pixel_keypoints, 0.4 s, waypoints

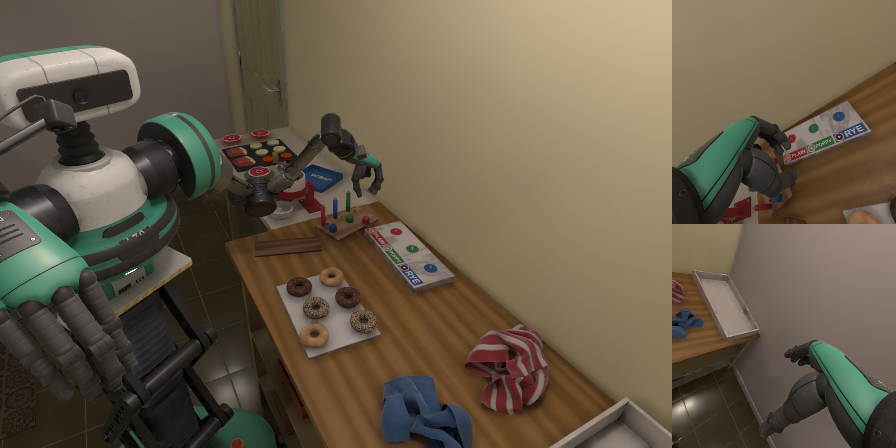R -233 105 390, 0 84 55, 85 29 -44, 96, tips 15 -12 123, 21 106 124, 4 106 125, -13 107 122, -28 104 102. L 84 -91 1175, 0 83 56, -84 30 -45, 29, tips 15 -25 124, 23 -69 125, 6 -69 125, -10 -40 66, -22 -39 60. Base. Camera 841, 0 -83 -55

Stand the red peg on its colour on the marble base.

R196510500 L506381610500440599510429610t500501500i500499500m500500500r500499500l500500499 B500500500
